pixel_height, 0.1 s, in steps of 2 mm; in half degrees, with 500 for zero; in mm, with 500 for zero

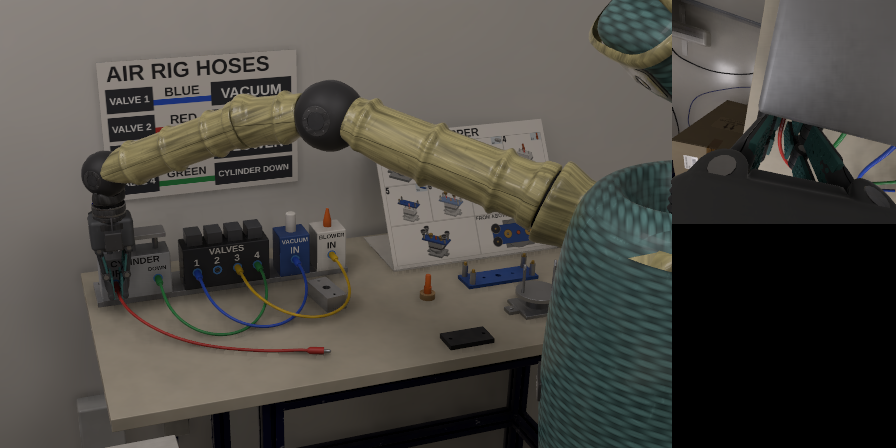R -423 832 1668, 1 100 -1, 95 -1 31, 12. Camera 1745, 0 39 92, 100 0 0

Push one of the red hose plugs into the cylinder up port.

R116283456501500501488
